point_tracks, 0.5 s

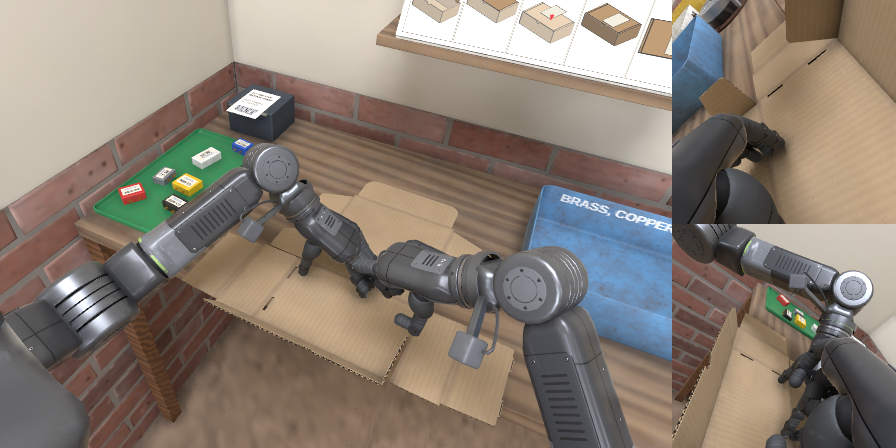R 57 109 623, -29 56 77, -75 -64 18, 29, tips 16 16 107, 16 77 108, 6 43 74, -10 41 66, -21 39 59. L -4 92 785, 0 70 71, -93 -26 26, 95, tips 15 8 124, 20 -101 125, 4 -102 125, -13 -102 122, -27 -100 105. Base. Camera 614, 4 -74 -68
0: (416.5, 260.1, 0.531)
1: (392.5, 318.4, 0.619)
2: (364.0, 293.5, 0.628)
3: (0.016, 0.016, 0.107)
4: (0.016, 0.077, 0.108)
5: (0.006, 0.043, 0.074)
6: (-0.010, 0.041, 0.066)
7: (-0.021, 0.039, 0.059)
10: (332.5, 228.4, 0.699)
11: (301.2, 268.4, 0.800)
12: (365.3, 288.8, 0.770)
13: (0.015, 0.008, 0.124)
14: (0.020, -0.101, 0.125)
15: (0.004, -0.102, 0.125)
16: (-0.013, -0.102, 0.122)
17: (-0.027, -0.100, 0.105)
base: (0.000, 0.000, 0.000)

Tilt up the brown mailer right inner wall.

0: (425.2, 265.8, 0.525)
1: (399.7, 323.1, 0.614)
2: (372.1, 297.0, 0.624)
4: (0.016, 0.077, 0.107)
5: (0.006, 0.044, 0.073)
6: (-0.010, 0.041, 0.065)
7: (-0.022, 0.039, 0.059)
10: (333.1, 234.1, 0.707)
11: (304.9, 274.3, 0.804)
12: (359.8, 292.6, 0.779)
13: (0.016, 0.002, 0.126)
14: (0.021, -0.102, 0.125)
15: (0.004, -0.105, 0.126)
16: (-0.012, -0.101, 0.122)
17: (-0.028, -0.101, 0.104)
